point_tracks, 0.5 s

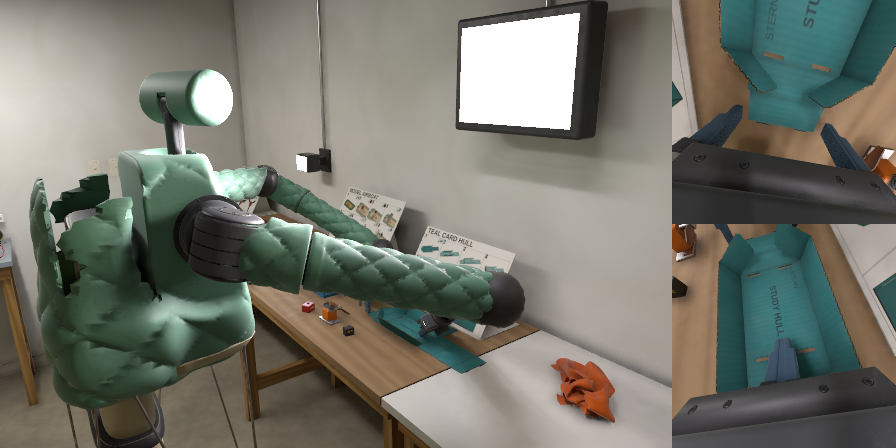R 285 355 1698, -32 56 76, 85 -18 49, 0. L 166 295 1878, 2 95 30, -85 17 -49, 110. Base. Camera 832, -4 -96 -27
0: (439.3, 315.8, 1.607)
1: (419.6, 332.3, 1.693)
2: (424.3, 330.6, 1.703)
10: (380.9, 273.6, 1.842)
11: (365.9, 308.8, 1.846)
12: (395.0, 299.9, 1.910)
base: (0.000, 0.000, 0.000)

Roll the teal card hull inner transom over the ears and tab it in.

0: (438.6, 317.5, 1.609)
1: (419.0, 334.1, 1.695)
2: (423.7, 332.4, 1.705)
10: (378.8, 277.7, 1.857)
11: (364.6, 312.9, 1.859)
12: (393.4, 303.8, 1.923)
base: (0.000, 0.000, 0.001)
